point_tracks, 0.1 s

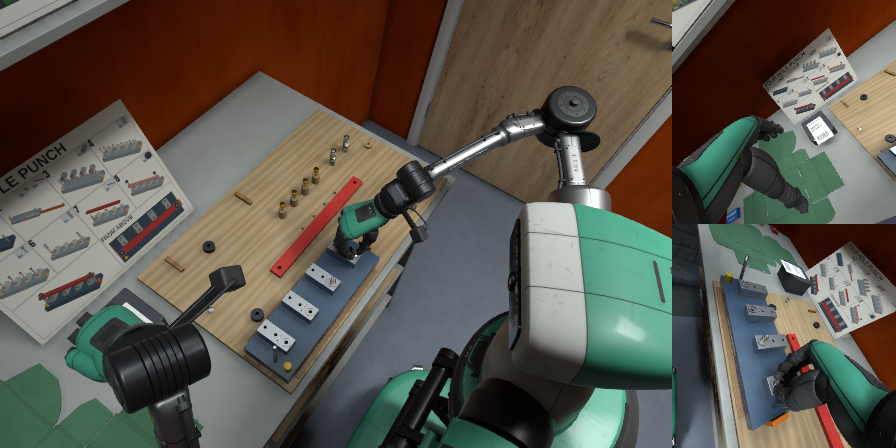R 40 58 1037, -5 58 81, -98 12 -15, 4, tips 15 37 124, 24 57 126, 6 55 125, -10 42 59, -22 41 53. L -237 160 584, -8 55 83, 83 50 -25, 96, tips 15 12 123, 21 -106 124, 4 -106 125, -13 -107 122, -28 -104 102. Base. Camera 1813, 8 -55 -83
0: (359.0, 217.4, 0.939)
1: (359.1, 249.3, 1.039)
2: (348.2, 250.8, 1.035)
3: (0.015, 0.037, 0.124)
4: (0.024, 0.057, 0.126)
5: (0.006, 0.055, 0.125)
6: (-0.010, 0.042, 0.059)
7: (-0.022, 0.041, 0.053)
10: (110.1, 316.1, 0.485)
11: (175.5, 382.8, 0.569)
12: (106.3, 328.2, 0.599)
13: (0.015, 0.012, 0.123)
14: (0.021, -0.106, 0.124)
15: (0.004, -0.106, 0.125)
16: (-0.013, -0.107, 0.122)
17: (-0.028, -0.104, 0.102)
base: (0.000, 0.000, 0.000)

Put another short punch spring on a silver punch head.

0: (362.2, 219.5, 0.939)
1: (358.7, 250.1, 1.040)
2: (349.7, 251.2, 1.036)
3: (0.016, 0.042, 0.123)
4: (0.023, 0.053, 0.125)
5: (0.006, 0.053, 0.124)
10: (109.6, 315.9, 0.485)
11: (175.0, 382.6, 0.570)
12: (105.9, 328.1, 0.599)
